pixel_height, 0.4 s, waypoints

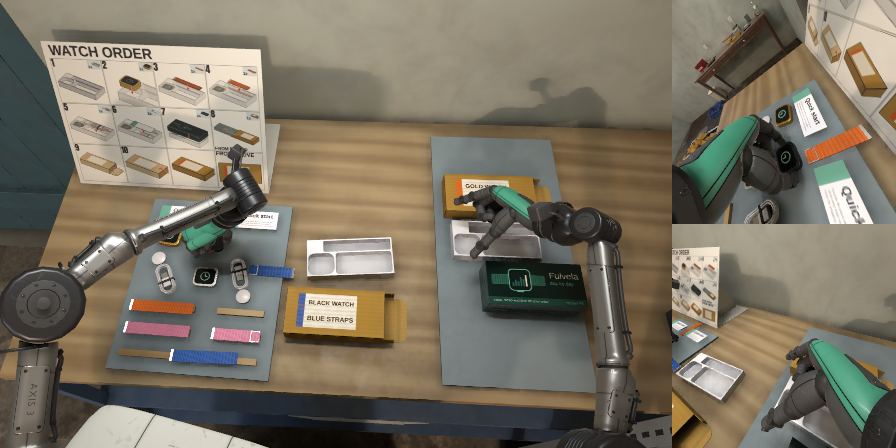R 226 797 419, -62 77 -10, -15 1 99, 66, tips 15 -8 124, 15 101 125, 7 43 75, -10 40 66, -22 39 60. L -269 883 434, 0 100 1, 100 0 10, 27, tips 15 -19 125, 15 -78 126, 6 -44 75, -10 -41 66, -22 -39 60. Base. Camera 907, -2 88 47, 100 2 0

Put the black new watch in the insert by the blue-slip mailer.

R467224111500500500499t500500500i500500500m500500500r500500500l500500500 L210239026500500500483t501485497i502516497m500500496r500500497l501500496 B500500499
